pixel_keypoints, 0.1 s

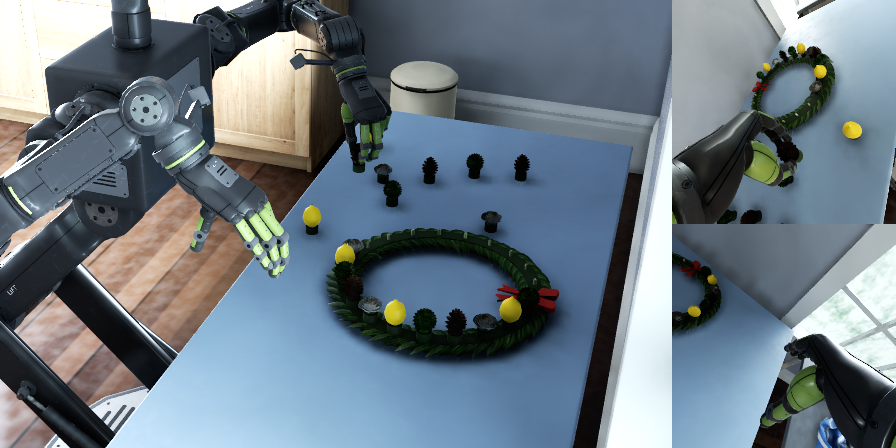R -126 36 1334, -2 87 50, 95 17 -26, 96, tips 15 -12 123, 21 106 124, 4 106 125, -13 107 122, -28 104 102. L 45 -137 1960, -2 87 50, -52 -44 73, 25, tips 15 -27 124, 24 -68 125, 6 -67 125, -10 -42 56, -22 -42 51. Base. Camera 1775, 2 -87 -50

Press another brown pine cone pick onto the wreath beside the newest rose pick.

R400418500362528500444553500 L528323471522407469531417474t503474491i498514496m500513495r500500500l501500500 B500500500
